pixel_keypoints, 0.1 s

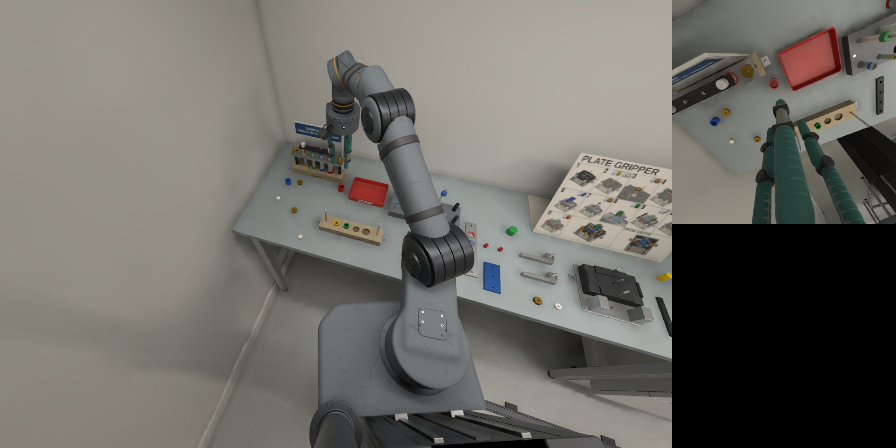R 20 -228 890, 0 54 84, 100 -2 2, 45. Camera 826, 0 -54 -84

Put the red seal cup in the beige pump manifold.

R505375560496413555513414554
